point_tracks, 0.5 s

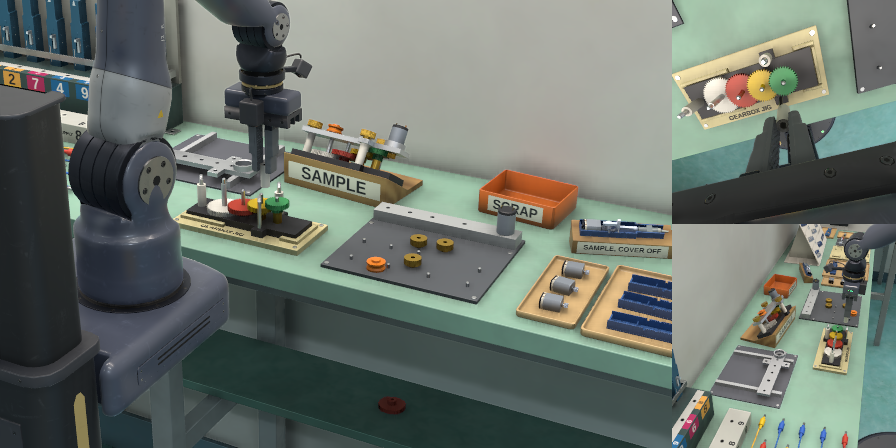R -112 -94 1749, 0 91 42, 90 19 -40, 13. Base. Camera 782, 1 -91 -42
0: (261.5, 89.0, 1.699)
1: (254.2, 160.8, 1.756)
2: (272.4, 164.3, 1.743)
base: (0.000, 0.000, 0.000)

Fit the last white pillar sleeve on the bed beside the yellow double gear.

0: (257.6, 91.9, 1.702)
1: (253.5, 164.1, 1.757)
2: (264.6, 166.4, 1.749)
